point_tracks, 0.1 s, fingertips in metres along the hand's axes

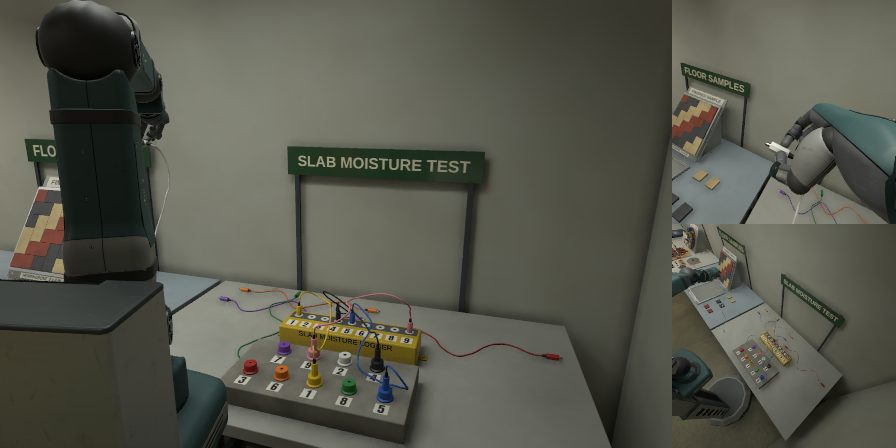R -453 -185 1029, -47 70 53, 24 -48 84, 2, tips 18 34 107, 18 57 108, 6 45 62. Base. Camera 597, 0 -97 -25
0: (156.1, 101.4, 0.965)
1: (140.5, 146.2, 1.020)
2: (146.1, 143.2, 1.038)
3 thumb: (0.018, 0.034, 0.107)
4 index: (0.018, 0.057, 0.108)
5 middle: (0.006, 0.045, 0.062)
base: (0.000, 0.000, 0.000)

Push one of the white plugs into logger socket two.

0: (168.6, 117.1, 0.975)
1: (160.8, 163.7, 1.034)
2: (164.7, 160.1, 1.050)
3 thumb: (0.019, 0.049, 0.098)
4 index: (0.022, 0.043, 0.098)
5 middle: (0.006, 0.046, 0.060)
